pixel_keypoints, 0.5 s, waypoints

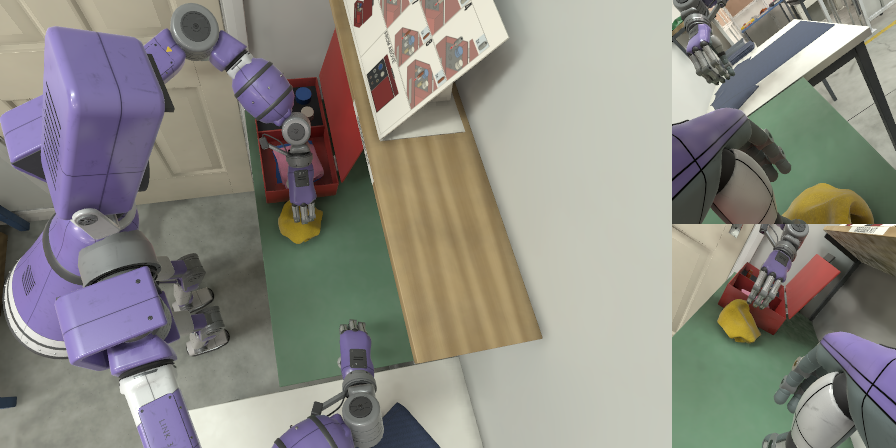R 20 271 923, -10 15 98, 6 -99 16, 29, tips 15 25 125, 21 69 126, 4 69 125, -13 70 121. L -103 -41 1082, -8 47 88, -20 -87 45, 46, tips 15 -16 124, 21 -77 125, 4 -78 125, -13 -78 121. Base. Camera 1113, 11 -35 -93

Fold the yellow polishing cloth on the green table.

R515688500507695499508657500t500500500i500501500m500501500 L461461549459477545462512544t500500500i500500500m500500500r500500500 B500500500
